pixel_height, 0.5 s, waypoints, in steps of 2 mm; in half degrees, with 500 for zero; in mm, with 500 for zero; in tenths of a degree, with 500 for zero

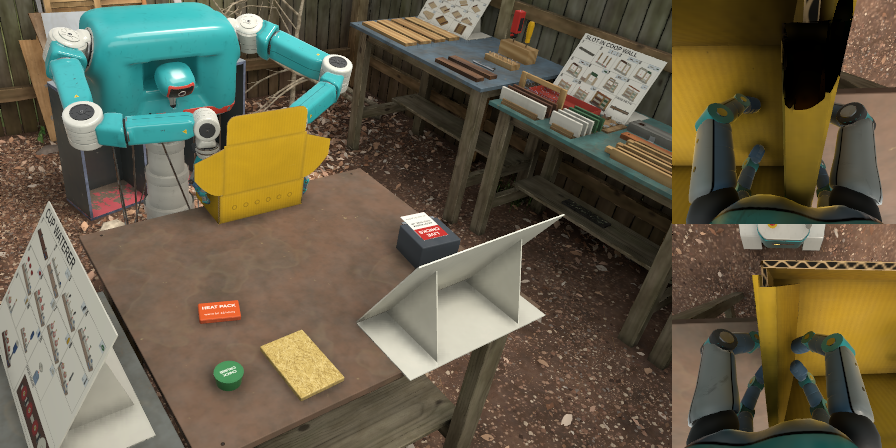R -257 901 1456, 5 100 3, 98 -4 -20, 33, tips 0 -29 120, 19 0 117, 0 18 117, -29 0 120. L -57 931 1575, -1 100 -1, 23 2 97, 72, tips 0 42 123, 42 0 123, 0 -43 123, -42 0 123. Base. Camera 1706, 5 55 83, 100 -9 0

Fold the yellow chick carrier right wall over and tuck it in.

R211197397498499505467t500527488i473500487m500472486r538500479 L285190381500501499499t500500500i512500502m500501500r500500500 B499500499
